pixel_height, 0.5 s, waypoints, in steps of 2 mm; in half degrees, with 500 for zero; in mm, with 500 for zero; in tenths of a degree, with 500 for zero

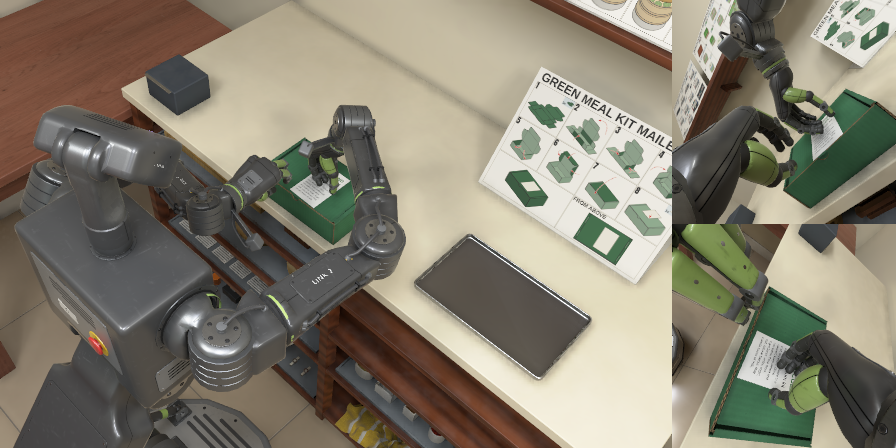R 32 1146 1092, 14 97 -19, -56 24 79, 29, tips 15 24 125, 21 68 125, 4 69 125, -12 70 122, -27 72 109. L -73 1104 1049, 24 74 63, -62 62 -48, 18, tips 15 -31 125, 24 -64 125, 6 -64 125, -10 -40 66, -21 -39 60. Base. Camera 2084, 3 76 65, 100 -5 0

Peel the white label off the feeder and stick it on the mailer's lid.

R312194467499500500502t500500500i501503501m500501500 L276183490500500500501t500500500i500501500m500500500r500500500l499500500 B500500500
